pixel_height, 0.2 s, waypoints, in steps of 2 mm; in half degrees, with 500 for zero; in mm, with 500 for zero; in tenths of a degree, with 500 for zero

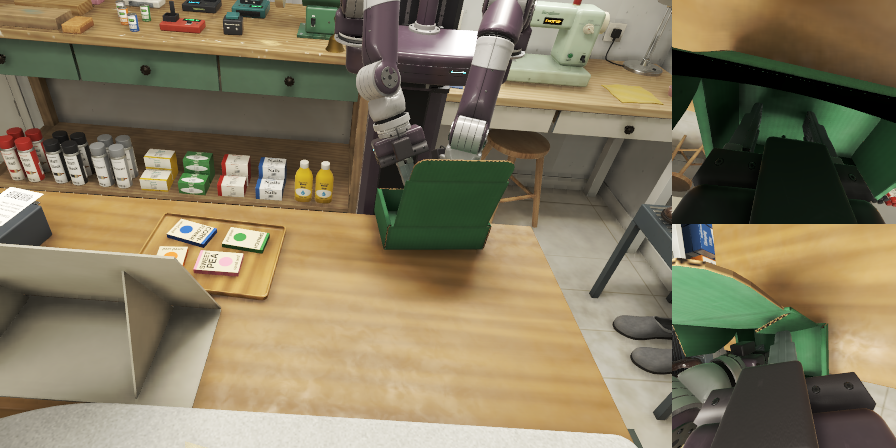R 190 515 759, 40 85 -34, -91 37 -17, 0. L 287 638 820, 0 100 -1, -99 0 -10, 60. Base. Camera 1473, 4 62 78, 100 -7 0

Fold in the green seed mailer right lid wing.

R408185479510499509500 L442227413500500500500 B500500500
